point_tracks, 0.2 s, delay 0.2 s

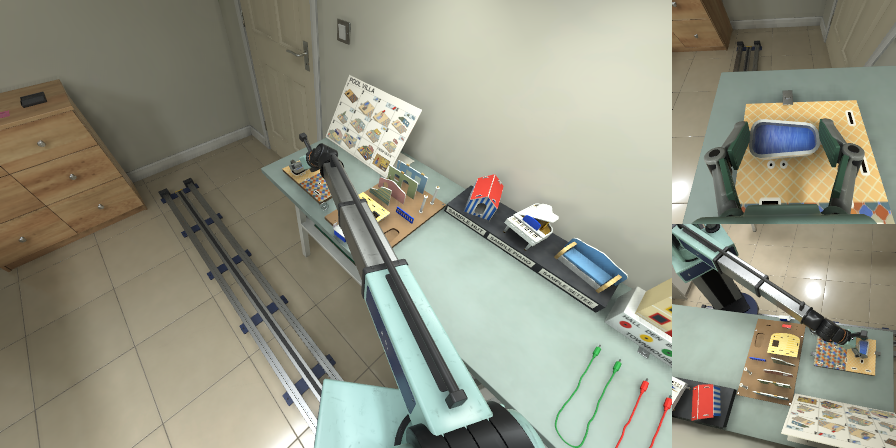R -156 -264 1206, -52 -7 85, 76 -50 42, 78. Base. Camera 789, 0 -64 -77
0: (311.4, 158.4, 1.103)
1: (289.6, 166.6, 1.185)
2: (308.1, 157.4, 1.226)
base: (0.000, 0.000, 0.000)

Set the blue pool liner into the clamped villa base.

0: (310.6, 159.5, 1.110)
1: (289.6, 167.3, 1.194)
2: (307.2, 158.6, 1.233)
